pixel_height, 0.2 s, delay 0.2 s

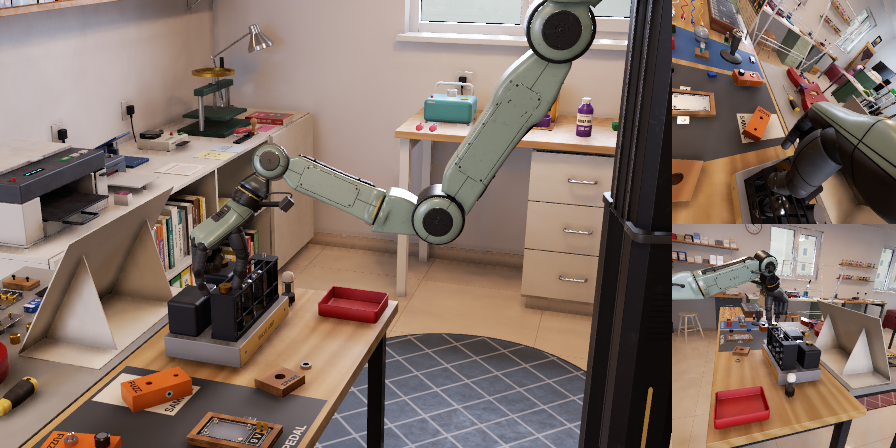R -226 663 1565, 0 100 0, -89 0 -45, 28, tips 18 22 149, 19 86 150, 8 52 89, -13 48 80. Base. Camera 839, 0 32 95, 100 0 0

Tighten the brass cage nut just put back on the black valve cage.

R224281173500500500494t502505500i500500500m500500500r500500500 B500500500
